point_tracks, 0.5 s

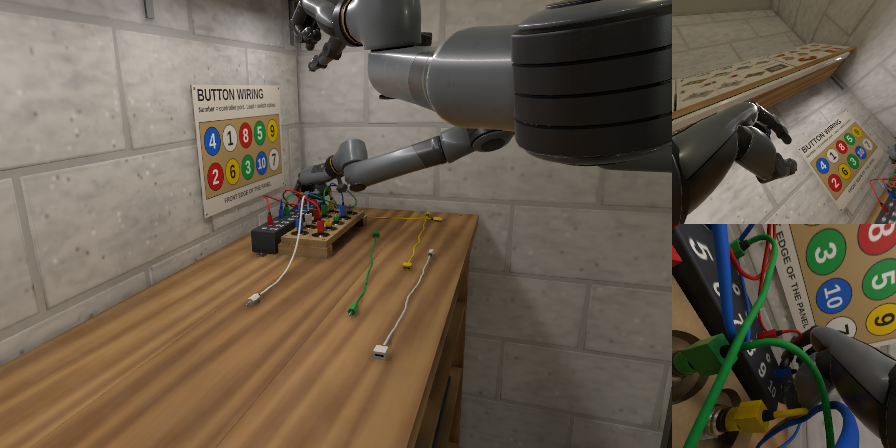R -77 -72 1400, -10 64 76, -96 -26 9, 0, tips 13 36 106, 25 56 109, 6 45 63, -14 43 56. L -40 -278 771, -44 38 81, 33 91 -25, 12, tips 16 -27 124, 25 -66 125, 6 -44 75, -13 -40 67. Base. Camera 1226, -2 -96 -27
0: (311.1, 168.8, 1.308)
1: (311.9, 199.3, 1.399)
2: (305.4, 197.5, 1.401)
3: (0.013, 0.036, 0.106)
4: (0.025, 0.056, 0.109)
5: (0.006, 0.045, 0.063)
6: (-0.014, 0.043, 0.056)
10: (344.0, -5.9, 0.673)
11: (313.3, 59.5, 0.767)
12: (307.0, 43.3, 0.775)
13: (0.016, -0.027, 0.124)
14: (0.025, -0.066, 0.125)
15: (0.006, -0.044, 0.075)
16: (-0.013, -0.040, 0.067)
base: (0.000, 0.000, 0.000)

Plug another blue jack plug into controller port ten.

0: (310.0, 168.0, 1.309)
1: (312.5, 198.8, 1.398)
2: (305.9, 197.4, 1.401)
3: (0.019, 0.048, 0.101)
4: (0.024, 0.042, 0.101)
6: (-0.013, 0.043, 0.056)
10: (342.8, -5.4, 0.675)
11: (312.4, 59.9, 0.768)
12: (306.0, 43.7, 0.776)
14: (0.026, -0.066, 0.125)
15: (0.006, -0.044, 0.076)
16: (-0.013, -0.041, 0.067)
